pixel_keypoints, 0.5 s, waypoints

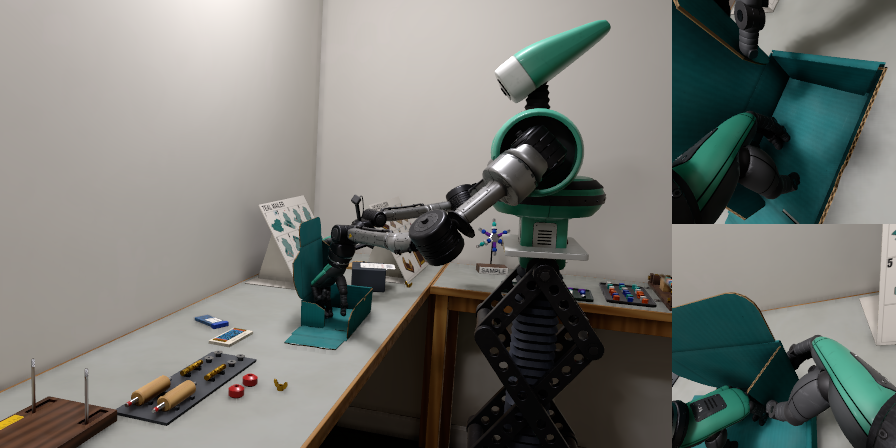R -31 115 1804, -23 70 -68, -91 8 40, 41, tips 15 13 124, 23 69 125, 7 69 125, -10 40 66, -21 40 59. L 0 236 1699, 15 98 -10, 65 -17 -74, 44, tips 14 -19 124, 24 -80 126, 6 -76 125, -10 -40 66, -21 -39 59. Base. Camera 1292, 5 -99 -14

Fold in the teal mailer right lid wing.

R495515501494559502477560500t500501500i500490500m500500500r500500500l499500499 L492574500509638495492642499t500500500i501498500m500500500r500500500l500500500 B500500500
